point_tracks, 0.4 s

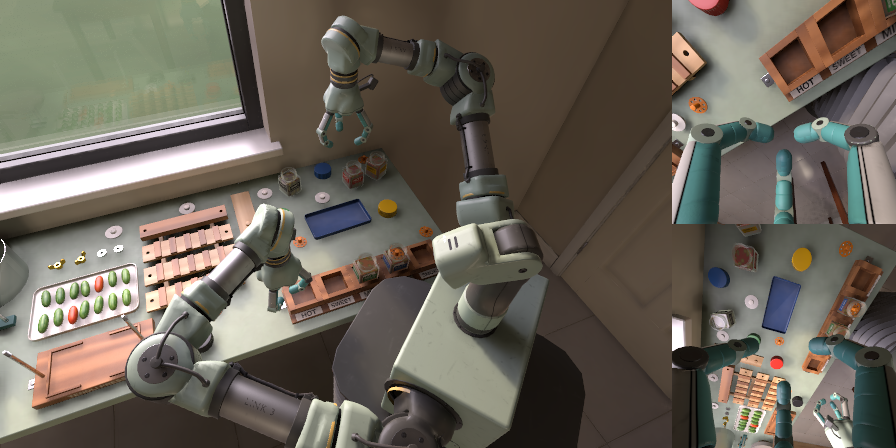R 16 -214 969, -1 65 76, 17 75 -64, 62, tips 0 -39 141, 34 19 141, -34 19 141. L -120 161 895, -1 65 76, 96 -21 19, 25, tips 0 21 132, 18 -10 132, -18 -10 132. Base. Camera 929, 1 -65 -76
0: (342.6, 93.1, 0.878)
1: (338.5, 126.9, 0.996)
2: (344.5, 147.2, 0.943)
3: (0.000, -0.039, 0.141)
4: (0.034, 0.019, 0.141)
5: (-0.034, 0.019, 0.141)
10: (277.0, 263.6, 0.803)
11: (292.3, 290.9, 0.899)
12: (272.8, 295.8, 0.890)
13: (0.000, 0.021, 0.132)
14: (0.018, -0.010, 0.132)
15: (-0.018, -0.010, 0.132)
base: (0.000, 0.000, 0.000)

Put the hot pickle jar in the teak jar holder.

0: (348.5, 107.4, 0.996)
1: (345.5, 136.0, 1.114)
2: (348.4, 154.7, 1.061)
3: (0.000, -0.040, 0.142)
4: (0.034, 0.019, 0.142)
5: (-0.034, 0.019, 0.142)
10: (236.7, 256.1, 0.808)
11: (255.1, 281.6, 0.908)
12: (237.3, 291.6, 0.891)
base: (0.000, 0.000, 0.001)
